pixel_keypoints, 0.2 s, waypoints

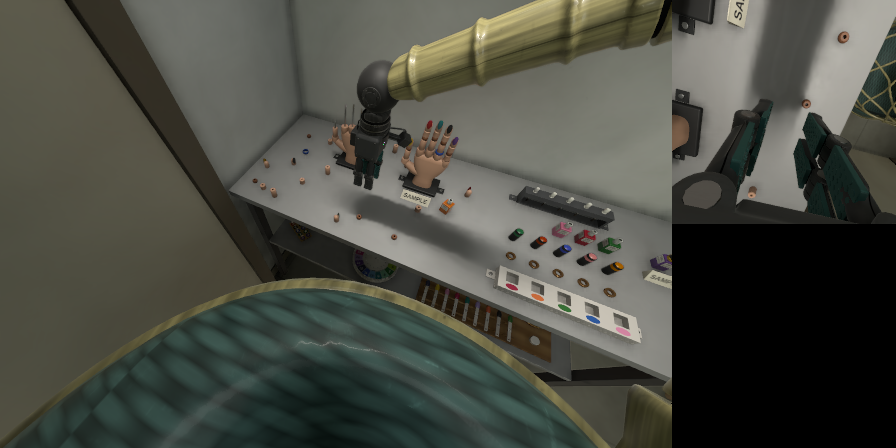R 83 -129 649, 0 56 83, -45 74 -50, 35. Camera 1367, 0 -56 -83

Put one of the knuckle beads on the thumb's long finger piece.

R545402502542444502535465501
